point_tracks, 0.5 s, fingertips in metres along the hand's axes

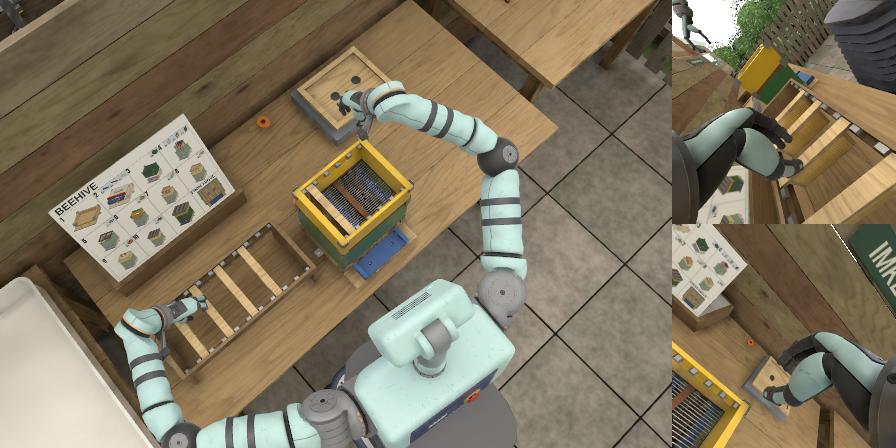R 39 -258 1446, 0 33 94, -67 -70 25, 34, tips 12 16 105, 18 62 105, 3 63 105. L -358 228 1536, 9 27 96, -75 65 -12, 26, tips 13 -20 104, 18 -58 105, 4 -59 105. Base. Camera 1740, -1 -34 -94
0: (352.6, 89.2, 1.333)
1: (358.7, 123.6, 1.440)
2: (343.6, 109.0, 1.453)
3 thumb: (0.012, 0.016, 0.105)
4 index: (0.018, 0.062, 0.105)
5 middle: (0.003, 0.063, 0.105)
10: (179.6, 305.5, 1.421)
11: (188.4, 318.0, 1.533)
12: (202.3, 306.0, 1.539)
13 thumb: (0.013, -0.020, 0.104)
14 index: (0.018, -0.058, 0.105)
15 middle: (0.004, -0.059, 0.105)
base: (0.000, 0.000, 0.000)

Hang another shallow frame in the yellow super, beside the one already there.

0: (352.6, 89.2, 1.333)
1: (358.7, 123.7, 1.440)
2: (343.6, 109.0, 1.453)
10: (162.8, 320.7, 1.428)
11: (172.5, 331.9, 1.540)
12: (186.4, 319.7, 1.546)
14 index: (0.018, -0.058, 0.106)
